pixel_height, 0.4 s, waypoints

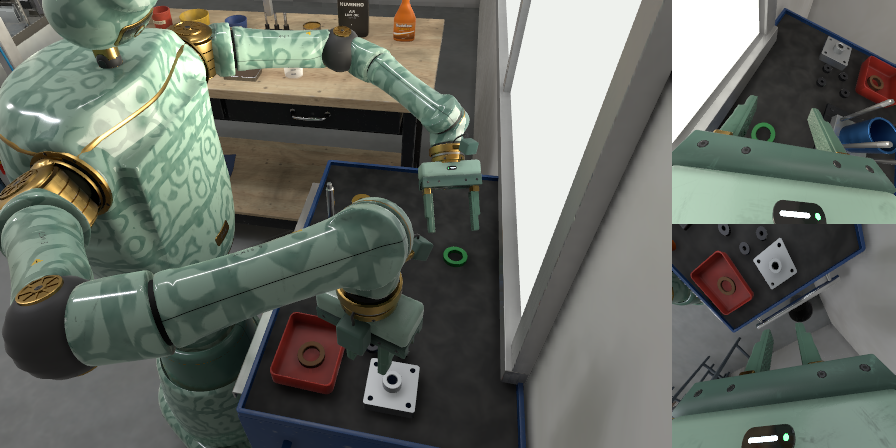R 13 553 316, 0 100 0, 86 0 -52, 32. L 189 678 659, 2 64 -77, -100 -1 -4, 72. Base. Camera 795, -4 71 70, 100 5 0

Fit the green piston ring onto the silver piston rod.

R368355242 L456243047497490500500 B500500500
